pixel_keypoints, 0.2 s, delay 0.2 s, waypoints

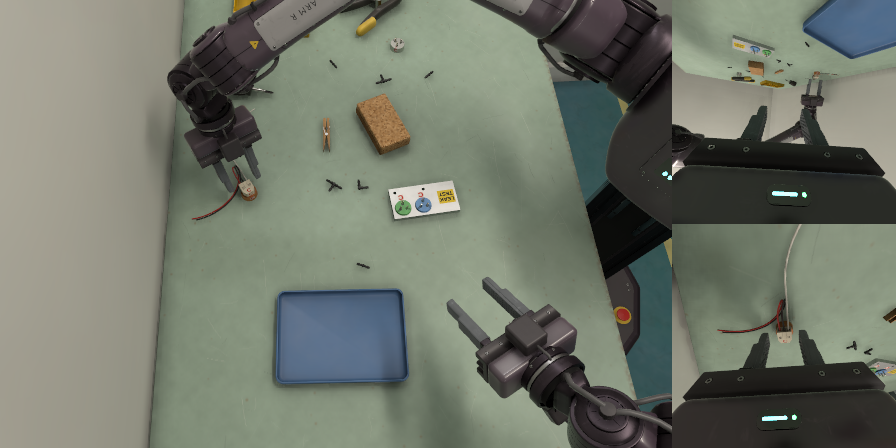R -167 -83 942, 19 64 75, 85 -48 20, 42. L 180 98 695, -47 -54 70, -85 48 -20, 47. Base. Camera 1674, 0 -40 -92

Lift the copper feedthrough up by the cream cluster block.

R384359510391448509422424508 L702710500 B500500500
